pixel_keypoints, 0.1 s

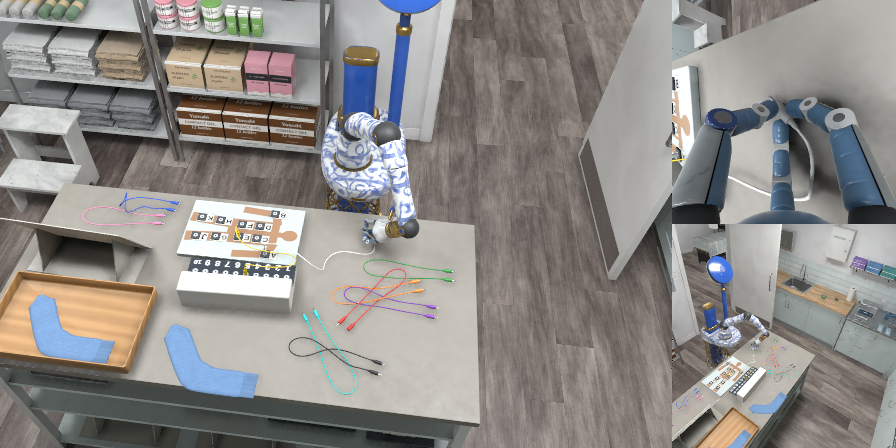R 120 33 2309, -52 8 85, 50 83 23, 12, tips 0 -15 147, 12 3 146, -13 3 145. Base. Camera 1796, 1 -65 -76

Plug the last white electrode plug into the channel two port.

R549509502528509502531516501t500505500i498502501m501503501 B500500500
